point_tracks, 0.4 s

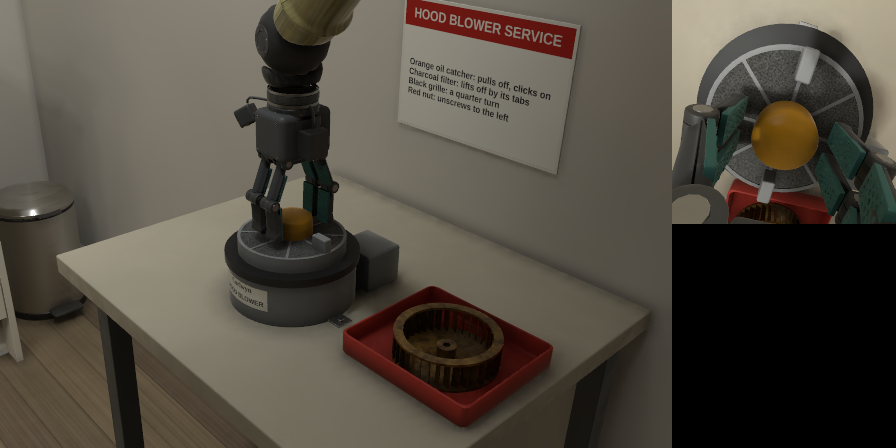R -56 -10 969, -3 90 44, 74 -28 61, 72. Camera 532, 2 -90 -44
0: (292.2, 127.5, 0.917)
1: (264.0, 225.2, 0.941)
2: (318.8, 206.1, 0.997)

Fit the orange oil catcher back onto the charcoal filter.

0: (282.9, 81.1, 0.882)
1: (241.2, 187.9, 0.895)
2: (323.3, 162.3, 0.975)
